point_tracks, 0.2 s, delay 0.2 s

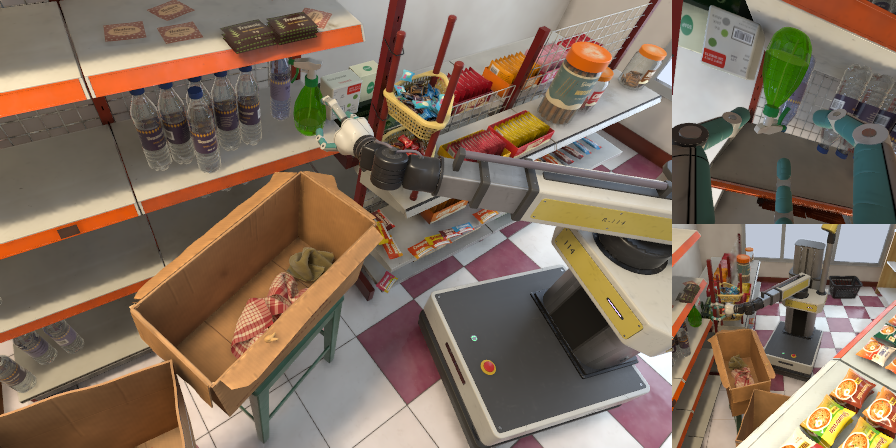R -12 -262 1021, -49 -59 63, -85 19 -48, 77, tips 0 -51 147, 39 22 146, -38 22 147. Camera 1508, 9 -62 -78
0: (355.9, 139.0, 0.944)
1: (346.8, 114.8, 1.044)
2: (312.8, 117.5, 0.997)
3: (0.000, -0.051, 0.147)
4: (0.039, 0.022, 0.146)
5: (-0.038, 0.022, 0.147)

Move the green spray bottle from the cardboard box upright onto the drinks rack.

done
